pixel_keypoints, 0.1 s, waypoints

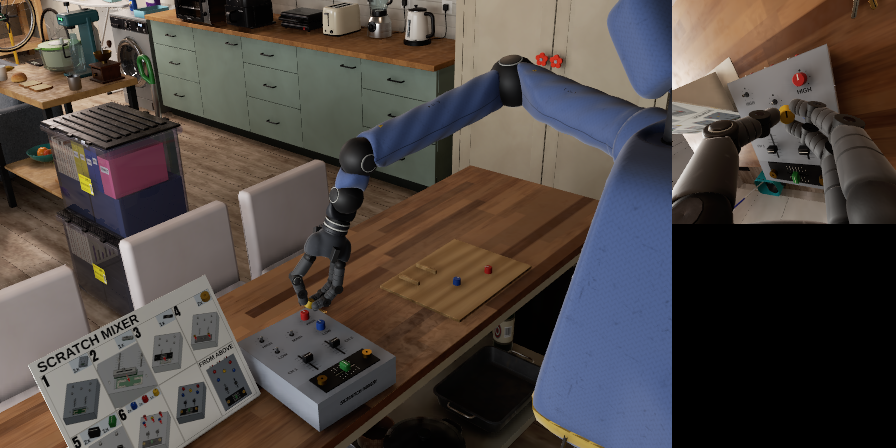R -61 176 1722, -32 90 29, 88 17 44, 7, tips 0 -16 176, 15 16 178, -15 13 178. Base. Camera 1087, -5 -89 -45

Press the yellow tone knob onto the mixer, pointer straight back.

R457561485451630494459628492t500511496i500490496m500493497 B500500500
